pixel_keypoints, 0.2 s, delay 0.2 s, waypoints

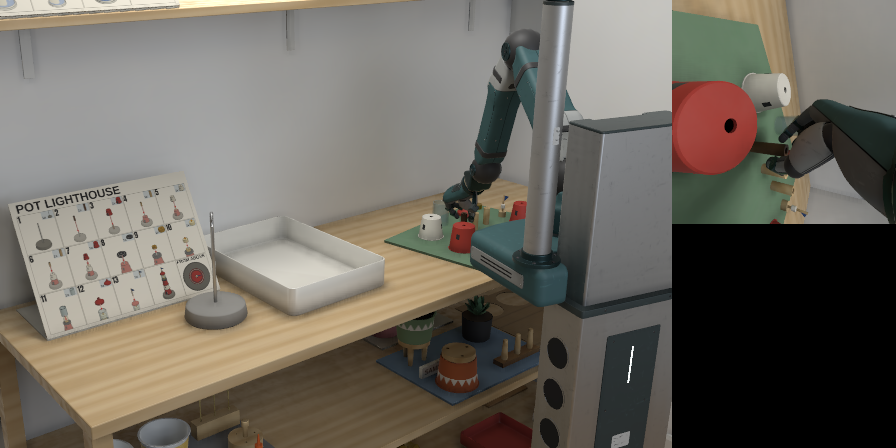R 353 -21 2365, 34 63 69, -79 -21 58, 17, tips 15 24 125, 15 69 126, 6 44 74. Base. Camera 833, 0 -94 -33

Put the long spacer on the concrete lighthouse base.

R615445500629488501621486499t500507500i500494500m500499500 B500500500
